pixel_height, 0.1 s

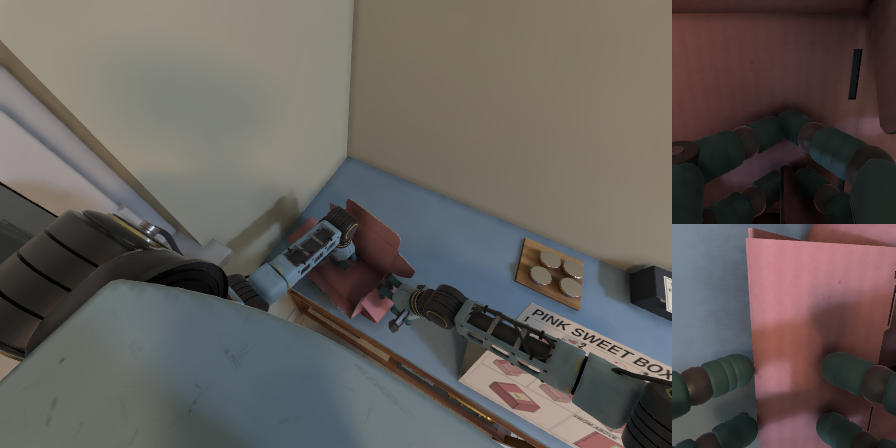R 152 728 202, -33 89 32, -64 -46 62, 32, tips 19 -22 109, 19 26 110, -19 25 110, -19 -22 109. L 12 759 341, -1 100 1, -70 -1 71, 0, tips 20 3 130, 19 -7 125, -19 -4 126, -19 14 130. Base. Head 30 58. Camera 776, 0 85 53, 100 0 0

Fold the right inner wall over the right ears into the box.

R388300027475500474499i500499500m500508504r500500500 L339260011499501499500t500489494i500508497m500508496r500483493 B500500500
